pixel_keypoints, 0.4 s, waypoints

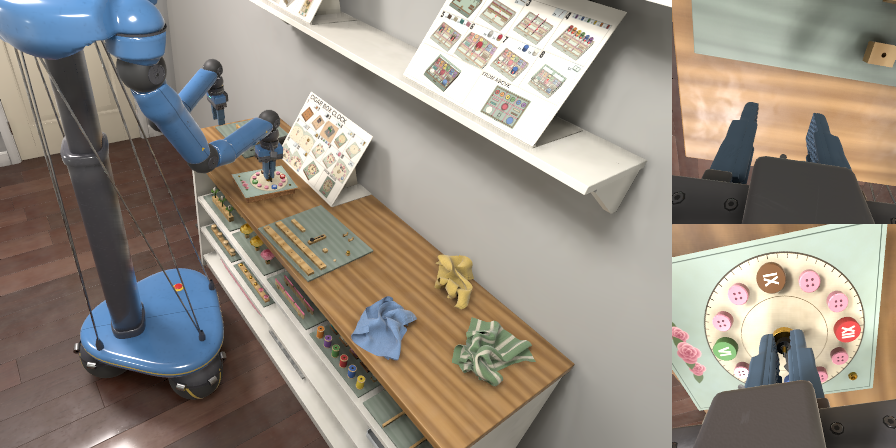R -256 -189 1835, -9 79 61, 89 -22 41, 13. L -499 -447 2052, -6 75 66, 55 58 -61, 44. Base. Camera 1862, 10 -78 -61

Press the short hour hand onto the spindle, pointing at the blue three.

R433382499429425501435424498 L380303500386348500380338500 B500500500
